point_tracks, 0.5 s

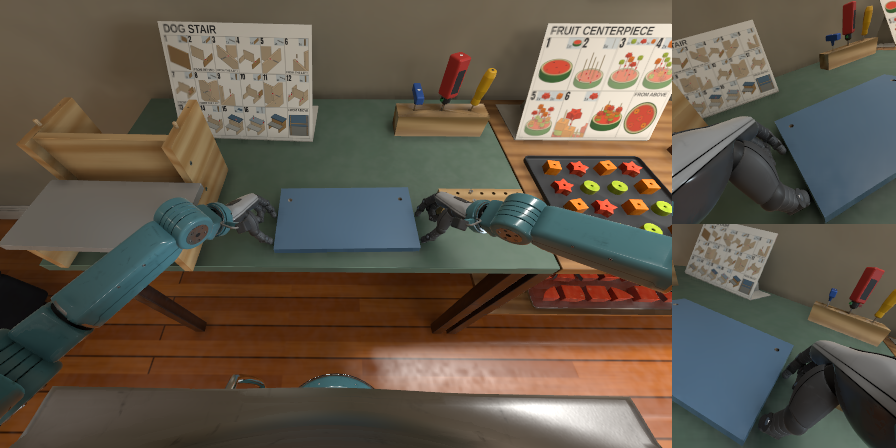R 210 2 661, -43 51 74, -3 -83 56, 40, tips 15 9 125, 15 84 125, 6 44 74. L -159 6 658, 43 50 75, 0 83 -55, 39, tips 16 -10 125, 15 -84 125, 6 -44 74. Base. Camera 1371, 0 -56 -83
0: (459.4, 194.6, 0.572)
1: (423.9, 234.3, 0.644)
2: (418.8, 213.9, 0.677)
3: (0.015, 0.009, 0.125)
4: (0.015, 0.084, 0.125)
5: (0.006, 0.044, 0.074)
10: (234.2, 196.9, 0.568)
11: (267.6, 235.9, 0.642)
12: (270.9, 215.3, 0.675)
13: (0.016, -0.010, 0.125)
14: (0.015, -0.084, 0.125)
15: (0.006, -0.044, 0.074)
base: (0.000, 0.000, 0.000)

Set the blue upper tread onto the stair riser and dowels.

0: (450.4, 196.8, 0.578)
1: (416.0, 235.8, 0.650)
2: (411.4, 215.3, 0.683)
4: (0.015, 0.085, 0.125)
5: (0.006, 0.044, 0.075)
10: (243.8, 199.2, 0.573)
11: (275.9, 237.7, 0.647)
12: (278.7, 216.9, 0.680)
15: (0.006, -0.044, 0.075)
